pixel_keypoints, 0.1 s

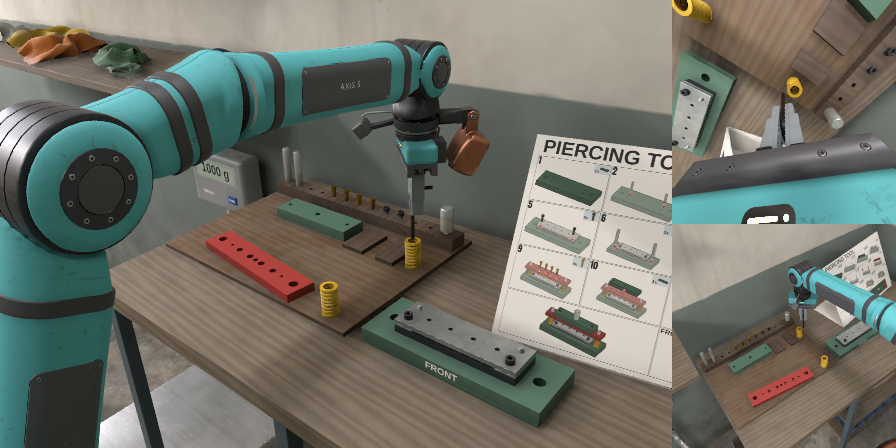R 132 -30 1014, 6 89 44, -6 -44 90, 5. Base. Camera 572, -6 -89 -45

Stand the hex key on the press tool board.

R580356552579458554579452548 B500500500
